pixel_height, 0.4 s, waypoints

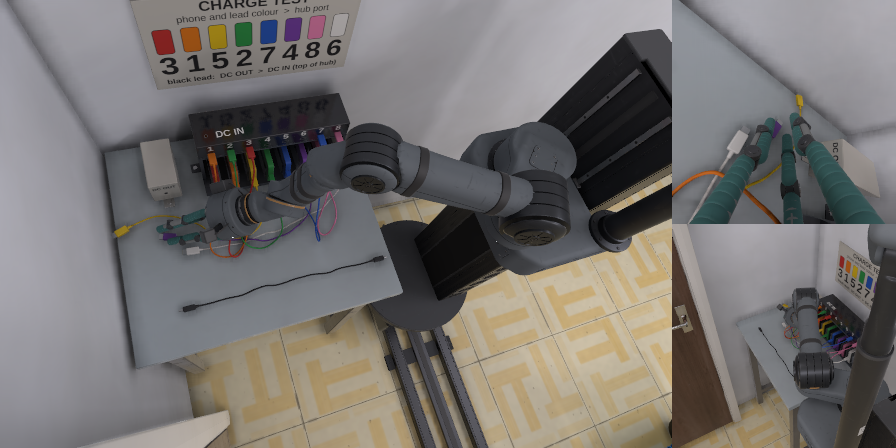R -210 925 349, -82 57 -6, -57 -82 -4, 28. Base. Camera 960, 16 91 39, 99 -17 0

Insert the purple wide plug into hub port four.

R173233023
